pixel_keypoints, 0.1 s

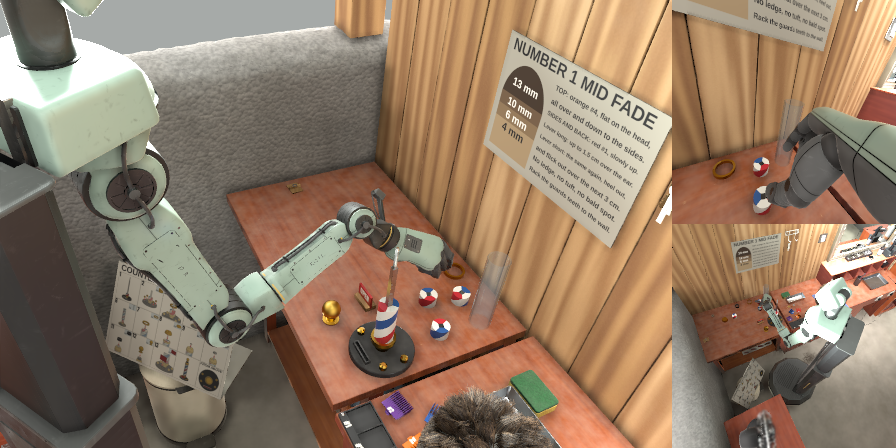R 228 92 1329, 29 44 85, 92 14 -38, 38, tips 19 17 149, 19 95 150, 8 52 90, -13 48 79. Base. Camera 1836, 5 -77 -64

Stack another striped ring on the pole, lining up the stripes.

R584552534577575532602580533t500500500i500500500m500500499r500500500 B500500500
